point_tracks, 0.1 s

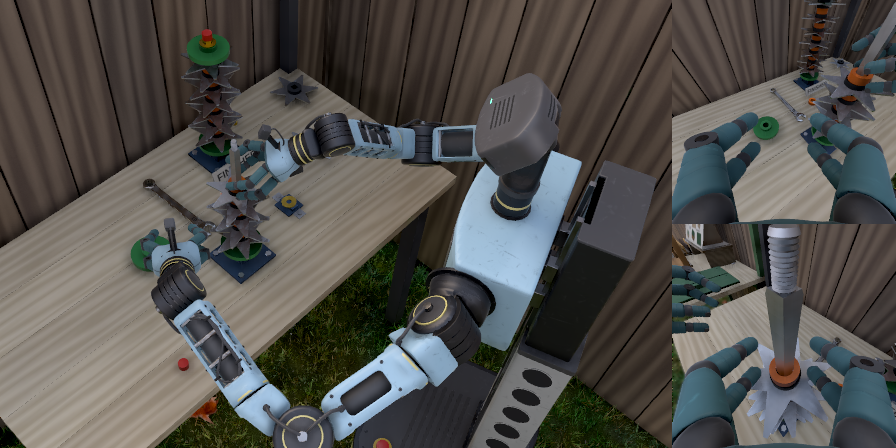R -198 -94 1520, -89 34 31, -9 -79 60, 53, tips 19 -35 131, 19 35 131, -19 34 131, -19 -34 131. L -304 31 1435, -22 -37 90, 97 -14 18, 53, tips 19 35 131, 19 -35 131, -19 -35 131, -19 35 131. Base. Camera 1429, 5 -61 -79
0: (288.1, 153.8, 1.482)
1: (236.3, 190.0, 1.498)
2: (235.8, 162.5, 1.542)
3: (0.019, -0.035, 0.131)
4: (0.019, 0.035, 0.131)
5: (-0.019, 0.034, 0.131)
6: (-0.019, -0.034, 0.131)
10: (176.0, 266.4, 1.327)
11: (193.5, 236.8, 1.442)
12: (154.3, 242.6, 1.428)
13: (0.019, 0.035, 0.131)
14: (0.019, -0.035, 0.131)
15: (-0.019, -0.035, 0.131)
16: (-0.019, 0.035, 0.131)
base: (0.000, 0.000, 0.000)

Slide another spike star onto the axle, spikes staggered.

0: (307.0, 149.7, 1.481)
1: (255.0, 186.3, 1.496)
2: (254.0, 158.4, 1.541)
4: (0.019, 0.036, 0.131)
5: (-0.019, 0.035, 0.131)
6: (-0.019, -0.035, 0.131)
10: (176.1, 266.4, 1.326)
11: (193.6, 236.8, 1.441)
12: (154.3, 242.6, 1.428)
